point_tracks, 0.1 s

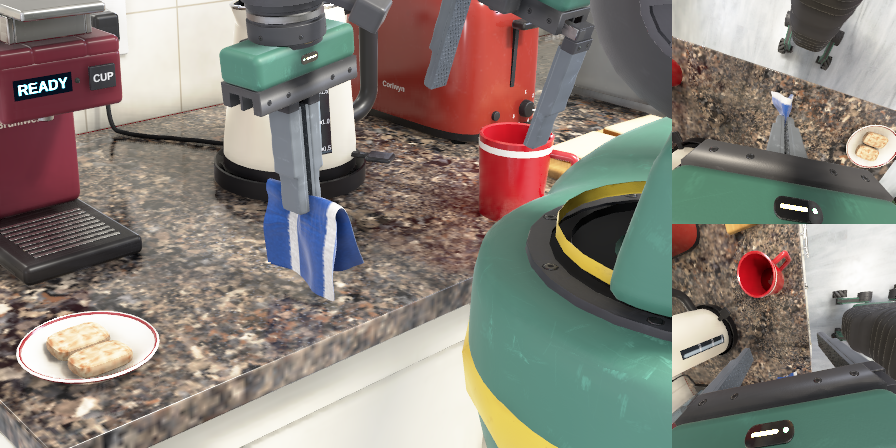R 140 -113 915, -20 81 54, 69 51 -51, 110. L -30 -25 862, 6 88 47, -69 38 -62, 3. Camera 1325, 2 -92 -39
0: (525.5, -20.9, 0.850)
1: (433.6, 71.3, 0.948)
2: (541.5, 134.4, 0.882)
10: (288.7, 62.5, 0.806)
11: (290.7, 198.8, 0.855)
12: (309.7, 189.2, 0.869)

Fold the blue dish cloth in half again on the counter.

0: (525.2, -20.9, 0.850)
1: (433.4, 71.3, 0.949)
2: (541.3, 134.3, 0.882)
10: (269.4, 69.4, 0.793)
11: (287.3, 200.5, 0.852)
12: (303.8, 189.4, 0.863)
